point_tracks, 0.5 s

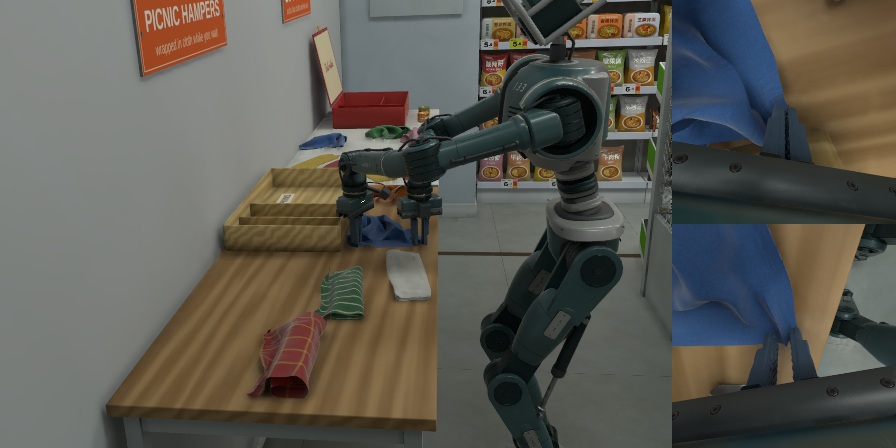R 224 44 1908, 4 94 33, 97 -11 20, 15. L 55 38 1909, 4 94 33, -59 29 -75, 2. Base. Camera 706, -4 -94 -34
0: (418.5, 196.5, 1.868)
1: (412.5, 240.2, 1.904)
2: (424.9, 238.7, 1.911)
10: (354.0, 194.4, 1.870)
11: (353.2, 238.5, 1.901)
12: (357.8, 236.0, 1.918)
base: (0.000, 0.000, 0.000)

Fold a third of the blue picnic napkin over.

0: (418.5, 197.6, 1.870)
1: (415.2, 240.9, 1.907)
2: (422.3, 240.0, 1.911)
10: (353.8, 194.4, 1.870)
11: (353.3, 238.4, 1.902)
12: (357.5, 236.1, 1.917)
